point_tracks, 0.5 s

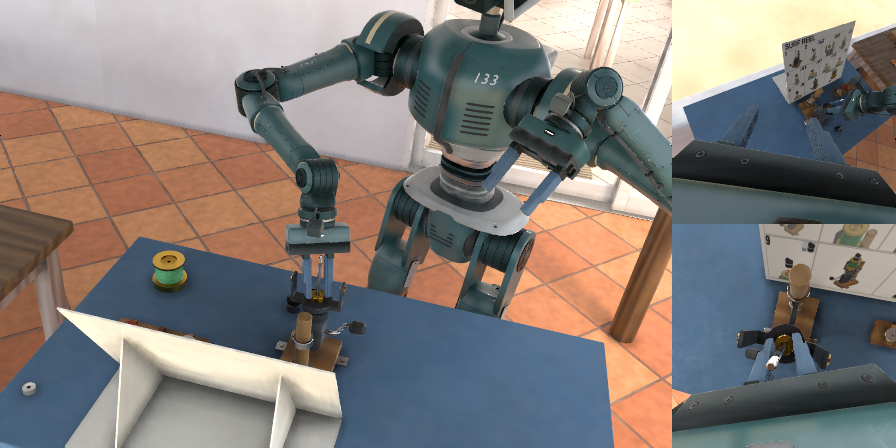R -33 121 1270, 0 98 19, -98 4 -20, 24. L 265 -45 1069, -63 77 1, -59 -49 65, 68. Base. Camera 970, 9 -83 -56
0: (316.5, 224.6, 1.247)
1: (328.6, 288.8, 1.274)
2: (304.6, 290.2, 1.266)
10: (558.4, 132.8, 1.068)
11: (487.3, 180.6, 1.097)
12: (530.5, 207.3, 1.040)
base: (0.000, 0.000, 0.000)

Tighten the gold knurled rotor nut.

0: (338.1, 230.4, 1.240)
1: (320.6, 293.0, 1.264)
2: (312.2, 288.0, 1.274)
10: (558.4, 133.0, 1.067)
11: (487.3, 180.8, 1.097)
12: (530.5, 207.6, 1.040)
